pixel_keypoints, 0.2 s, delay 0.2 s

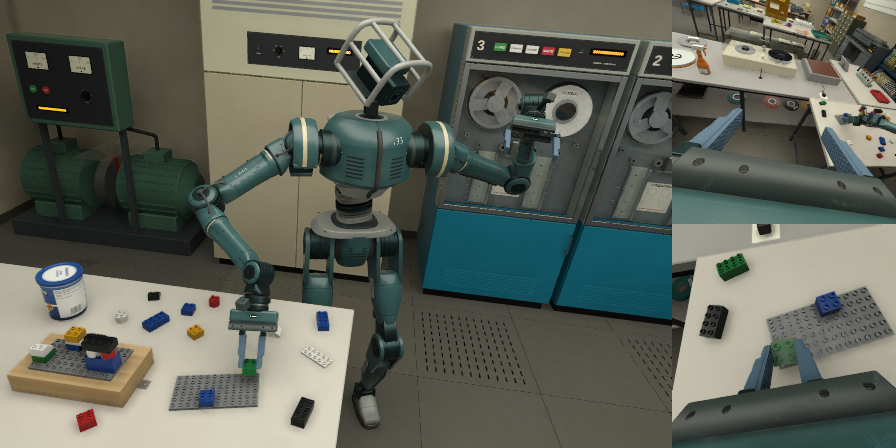R -201 325 1031, -6 98 -20, -100 -7 -5, 30. L 514 -192 1162, -29 75 -59, -96 -21 20, 110. Base. Camera 818, 7 -89 -44

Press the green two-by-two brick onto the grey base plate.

R417640495420719496410719495 L693349500
